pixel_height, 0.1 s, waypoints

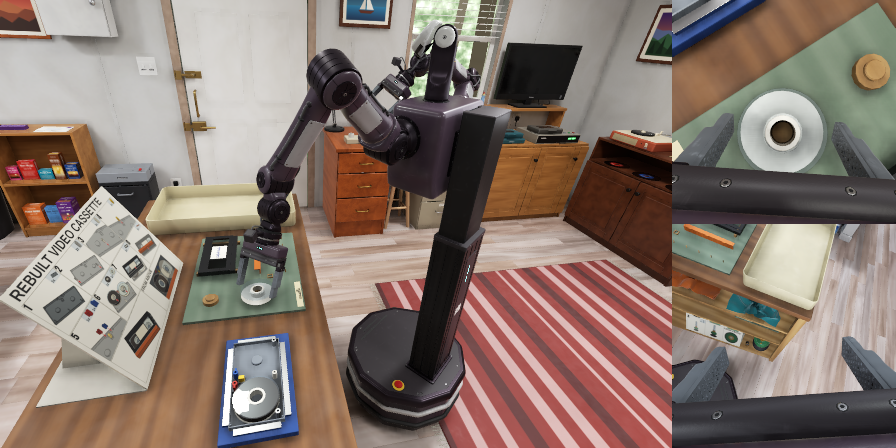R 161 255 1304, -69 71 -17, -50 -29 81, 110. L -183 598 690, -20 90 -39, -89 0 45, 95. Base. Camera 642, 2 50 86, 100 -4 0

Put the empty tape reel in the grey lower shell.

R376107387499500501500 L256286044500500500458 B500499500
